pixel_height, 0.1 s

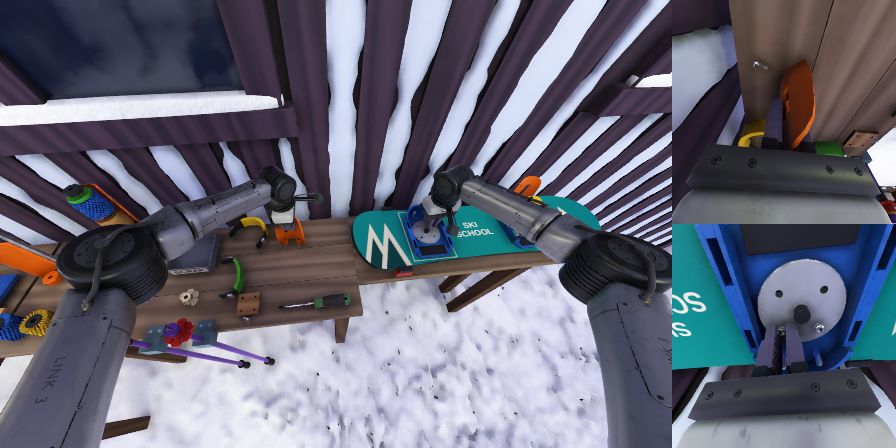R 308 596 431, -1 100 -1, -98 -1 -20, 10. L -146 577 403, 0 100 0, 5 0 -100, 9. Base. Head -6 55. Camera 662, 0 82 57, 100 0 0

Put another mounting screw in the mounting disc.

R430219069500500500491 L288223087500500500492 B500500500
